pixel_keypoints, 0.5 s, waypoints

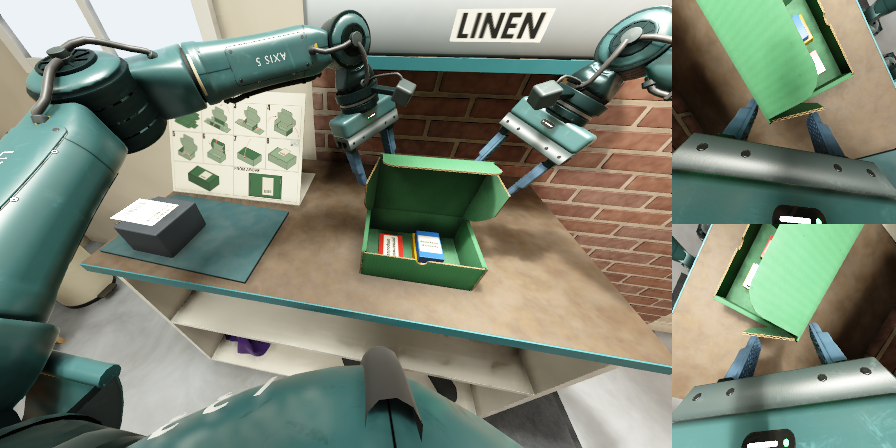R 295 -88 420, -35 61 71, -51 -76 40, 68. L 82 -111 449, 34 70 63, -78 58 -23, 68. Base. Head 10 42. Camera 406, 0 -74 -67

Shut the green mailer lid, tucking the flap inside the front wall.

R704356487656465506624419494 L537344468536449491566414480 B500500500 E496499
